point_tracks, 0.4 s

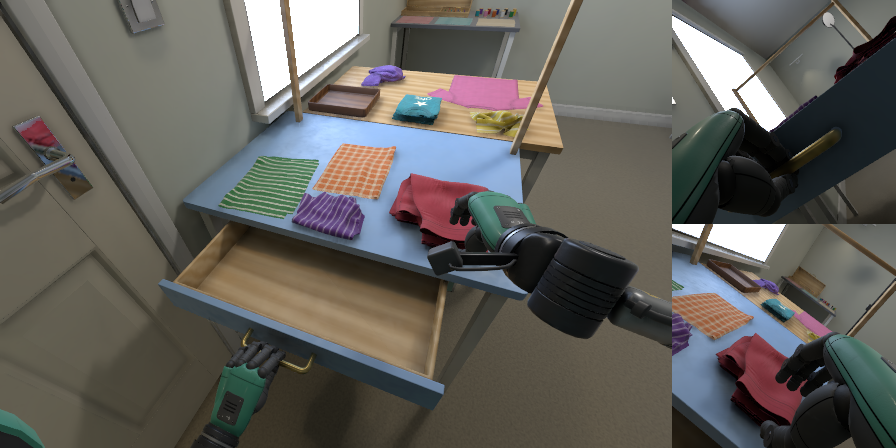R 193 18 465, -2 34 94, 11 -94 34, 40, tips 15 19 124, 21 74 125, 4 74 125, -13 75 122, -27 77 109. L -111 256 565, 32 -16 93, -19 95 23, 0, tips 16 -44 122, 21 -53 125, 6 -49 125, -12 -55 121, -27 -59 110. Base. Head 14 36. Camera 1276, -4 -72 -69
0: (500.1, 204.2, 0.352)
1: (459.2, 253.2, 0.455)
2: (458.1, 216.8, 0.475)
3: (0.015, 0.019, 0.124)
4: (0.021, 0.074, 0.125)
5: (0.004, 0.074, 0.125)
6: (-0.013, 0.075, 0.122)
7: (-0.027, 0.077, 0.109)
10: (236.9, 403.8, 0.453)
11: (275.6, 362.1, 0.568)
12: (277.1, 353.1, 0.563)
13: (0.016, -0.044, 0.122)
14: (0.021, -0.053, 0.125)
15: (0.006, -0.049, 0.125)
16: (-0.012, -0.055, 0.121)
17: (-0.027, -0.059, 0.110)
base: (0.000, 0.000, 0.000)
head: (0.248, 0.621)

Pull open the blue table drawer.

0: (500.8, 204.4, 0.350)
1: (459.6, 253.3, 0.453)
2: (458.4, 216.9, 0.473)
4: (0.021, 0.074, 0.126)
10: (228.0, 422.0, 0.436)
11: (270.1, 375.3, 0.551)
12: (271.5, 366.0, 0.546)
13: (0.019, -0.075, 0.104)
14: (0.019, -0.032, 0.114)
15: (0.005, -0.041, 0.120)
16: (-0.012, -0.052, 0.119)
17: (-0.025, -0.052, 0.108)
